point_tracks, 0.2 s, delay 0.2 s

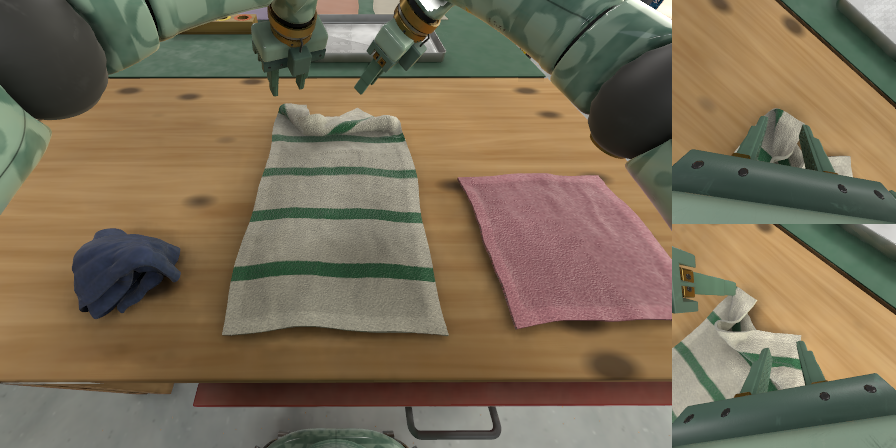R 61 -281 513, -45 27 85, 54 -68 50, 35. L -96 -274 512, -23 19 95, 87 -40 29, 45. Base. Head 0 54. Camera 1144, 0 -58 -81
0: (408.1, 24.5, 0.411)
1: (359.3, 86.2, 0.499)
2: (372.7, 74.7, 0.527)
10: (290.4, 28.3, 0.398)
11: (301.2, 79.6, 0.522)
12: (270.7, 87.6, 0.503)
base: (0.000, 0.000, 0.000)
head: (0.001, 0.951)

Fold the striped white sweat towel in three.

0: (402.8, 24.7, 0.425)
1: (354.6, 82.0, 0.514)
2: (368.9, 71.4, 0.541)
10: (300.3, 27.4, 0.410)
11: (309.6, 75.9, 0.534)
12: (279.2, 82.3, 0.517)
head: (0.002, 0.951)
